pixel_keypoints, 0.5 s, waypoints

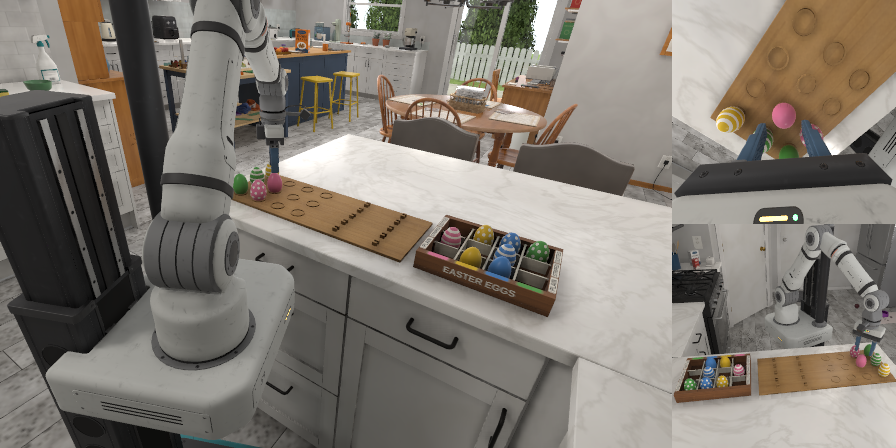R -176 -169 1076, -6 87 48, 22 48 -85, 50. Base. Camera 475, 6 -87 -48

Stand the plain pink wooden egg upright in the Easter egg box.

R437364515 B500500500
